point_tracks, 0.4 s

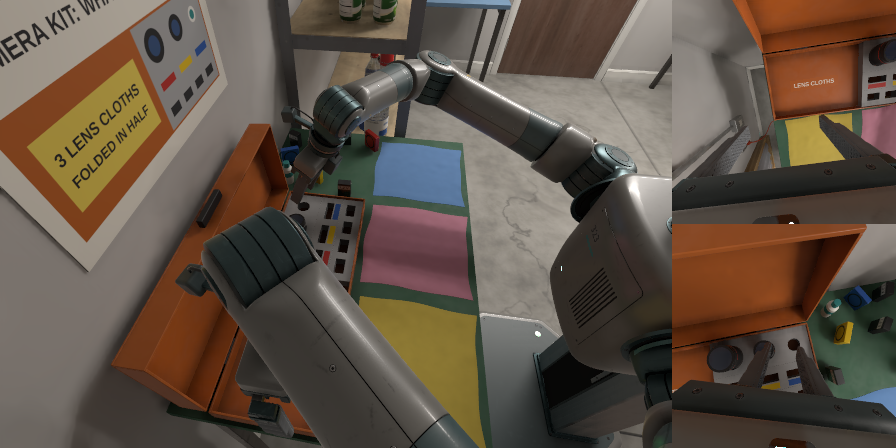R -79 -79 832, -32 46 83, 49 -66 56, 46. L -53 198 468, 2 65 76, 16 -76 63, 128. Base. Camera 1503, -2 -65 -76
0: (315.7, 158.9, 0.733)
1: (294.2, 198.4, 0.814)
2: (309.3, 181.6, 0.851)
10: (283.3, 334.1, 0.377)
11: (307.0, 318.9, 0.515)
12: (280.7, 432.7, 0.421)
base: (0.000, 0.000, 0.000)

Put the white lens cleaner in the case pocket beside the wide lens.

0: (326.3, 131.8, 0.792)
1: (303.6, 174.3, 0.859)
2: (309.9, 157.6, 0.901)
10: (283.6, 333.4, 0.377)
11: (307.1, 318.5, 0.515)
12: (280.9, 432.1, 0.421)
